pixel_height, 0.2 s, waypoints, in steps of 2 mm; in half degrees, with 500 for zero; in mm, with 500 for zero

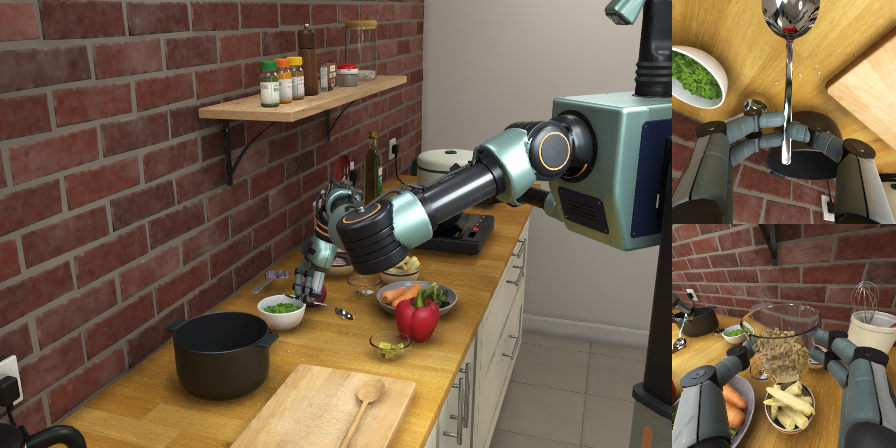R 205 487 1784, -99 14 -8, -8 0 100, 57, tips 0 -38 146, 12 37 147, -12 35 147. L -82 583 1359, -37 93 -2, 26 8 -96, 0, tips 0 10 130, 12 -7 131, -12 -7 130. Camera 1615, -1 29 96, 100 2 0

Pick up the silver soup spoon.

R415201564500500500485t500514498i500488498m500488498 L311306506507492484501t500492495i500506496m500505497
